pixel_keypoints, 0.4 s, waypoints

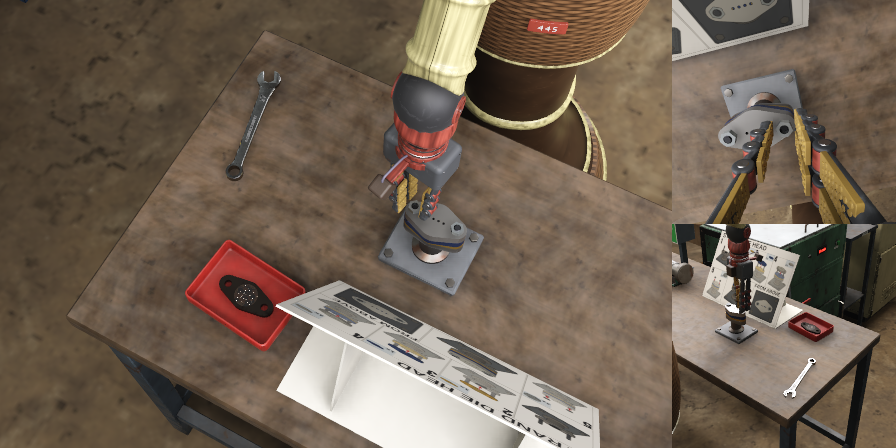R 113 -32 1353, 2 41 91, -77 -57 28, 24. Camera 1356, -2 -42 -91

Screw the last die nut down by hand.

R583406500586474501570456499
